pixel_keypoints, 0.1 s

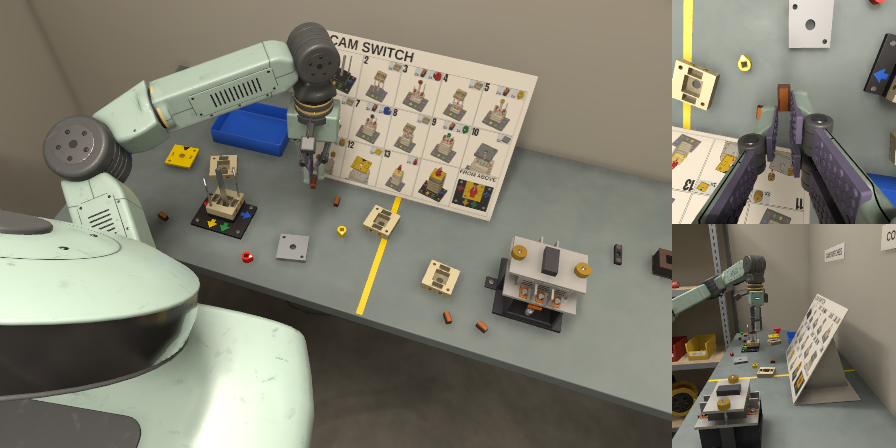R -39 -100 983, -2 63 77, -99 -10 5, 10. Base. Camera 885, 2 -59 -80

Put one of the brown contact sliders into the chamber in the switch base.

R442318485452398487439395487
